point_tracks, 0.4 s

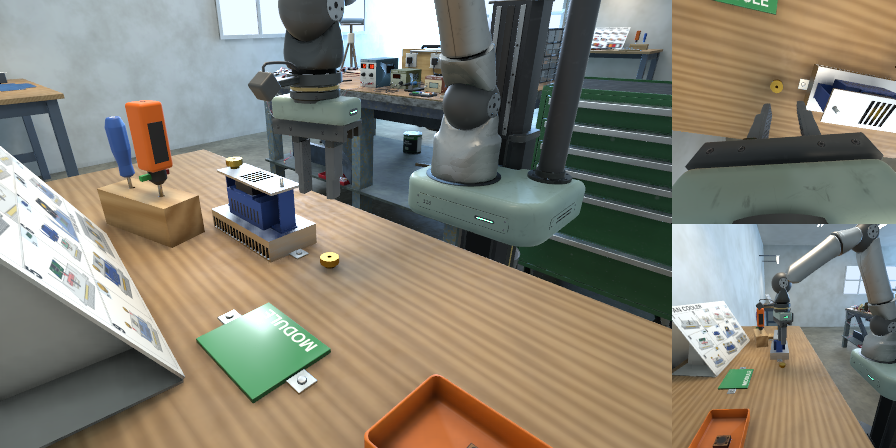R -24 -53 581, 2 90 43, -84 -21 49, 36. Base. Camera 321, -2 -91 -42
0: (314.3, 96.7, 0.530)
1: (335.1, 188.8, 0.568)
2: (302.0, 182.1, 0.595)
base: (0.000, 0.000, 0.000)

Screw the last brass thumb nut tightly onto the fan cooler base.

0: (324.8, 146.5, 0.547)
1: (346.0, 231.2, 0.589)
2: (309.4, 226.4, 0.606)
